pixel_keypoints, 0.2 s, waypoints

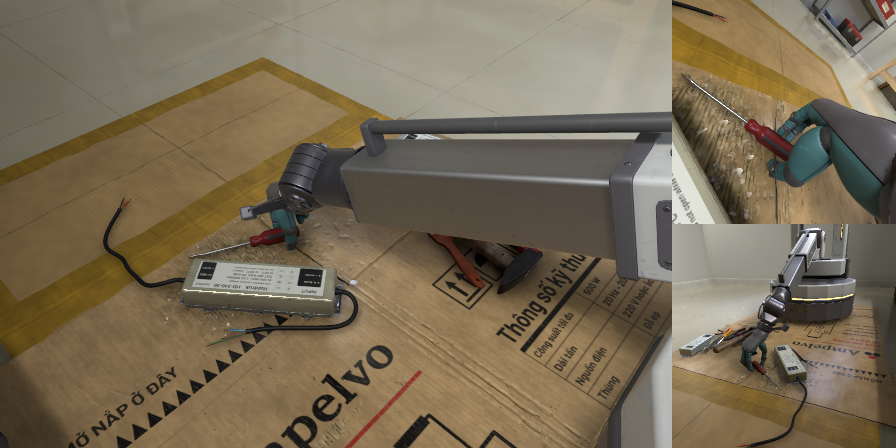R -87 15 912, 0 73 69, -34 -65 68, 38, tips 15 21 122, 24 74 123, 6 74 123, -9 31 78, -18 32 70. Camera 655, 0 -73 -68

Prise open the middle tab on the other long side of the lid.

R444429500453527502444497498t500502500i500498500m500499500r500499499l500501500
